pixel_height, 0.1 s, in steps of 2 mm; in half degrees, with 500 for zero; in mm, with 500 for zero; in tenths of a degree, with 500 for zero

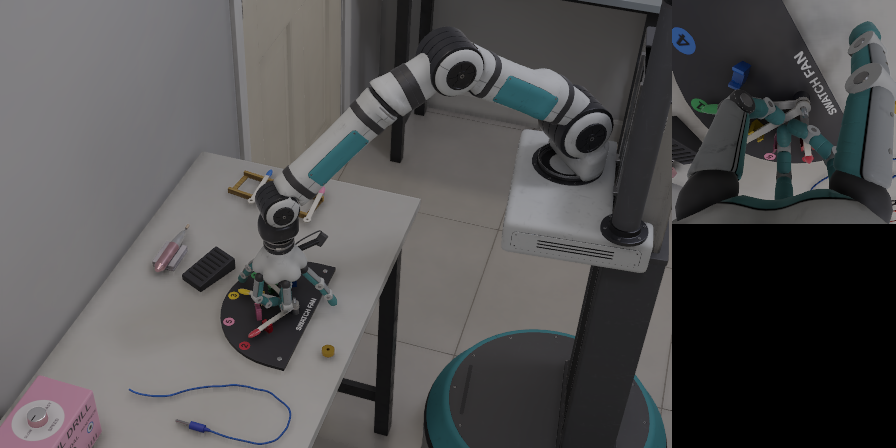R -106 1470 1477, 0 100 0, -34 0 -94, 8, tips 0 -12 134, 98 -32 141, 7 10 133, -7 10 134, -97 -31 141. Base. Camera 2300, 0 65 76, 100 0 0

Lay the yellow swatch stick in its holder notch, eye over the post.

R280300415500500500501t500499500i500500500m500501500r500501500l500500500 B500500500
